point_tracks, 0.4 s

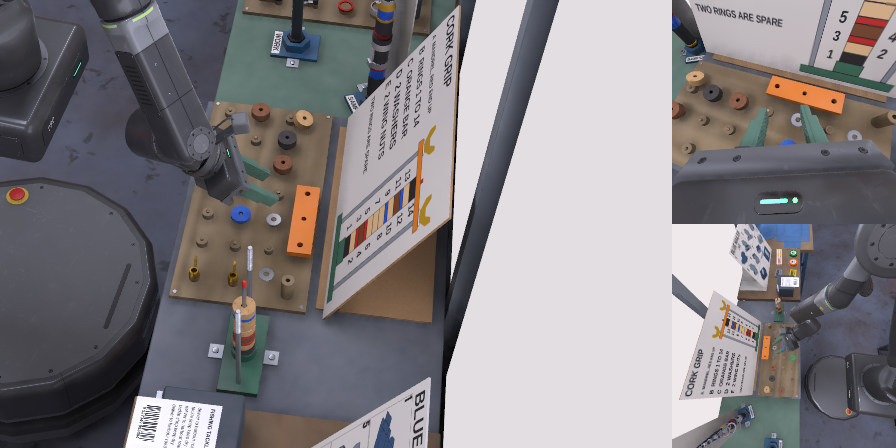R -111 -59 1716, 63 31 71, 28 77 -57, 42. Base. Camera 1402, 7 -61 -79
0: (209.5, 158.4, 1.630)
1: (259.3, 170.4, 1.733)
2: (268.8, 200.2, 1.698)
base: (0.000, 0.000, 0.000)

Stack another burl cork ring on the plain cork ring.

0: (228.9, 129.2, 1.695)
1: (274.4, 140.4, 1.801)
2: (285.6, 168.2, 1.766)
